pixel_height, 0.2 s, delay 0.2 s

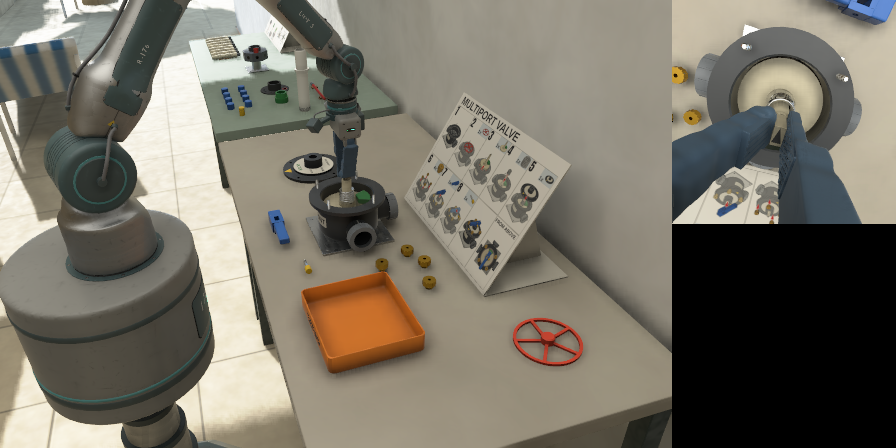R -9 594 1175, 0 100 0, -28 0 96, 9. Base. Camera 749, -3 53 85, 100 5 0

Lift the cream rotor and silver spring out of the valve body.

R342154195500500500491 B500500500
